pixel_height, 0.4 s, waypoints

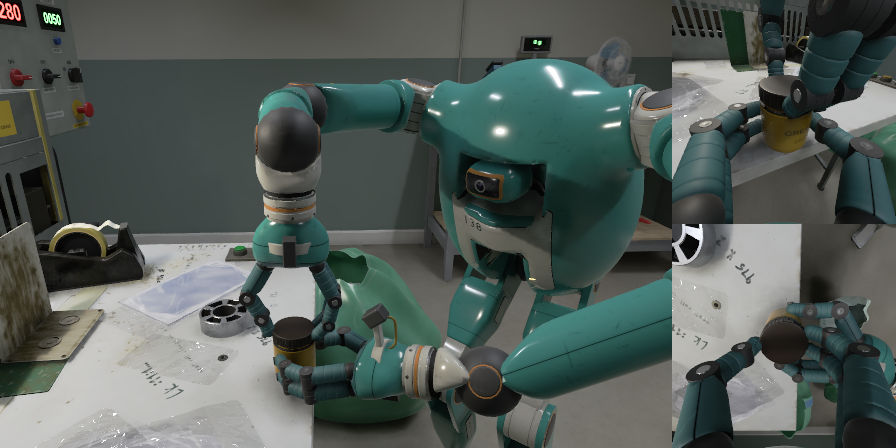R -56 312 493, -1 100 -1, 100 1 5, 44, tips 0 -32 145, 12 29 146, -12 29 147. L -52 354 489, -91 14 38, 38 -1 92, 45, tips 0 34 145, 12 -28 147, -12 -29 147. Camera 381, 0 33 94, 100 1 0

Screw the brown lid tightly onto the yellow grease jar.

R293328065500515500485t500527491i500479494m500478494 L296355027500499500485t500473491i500521494m500523492
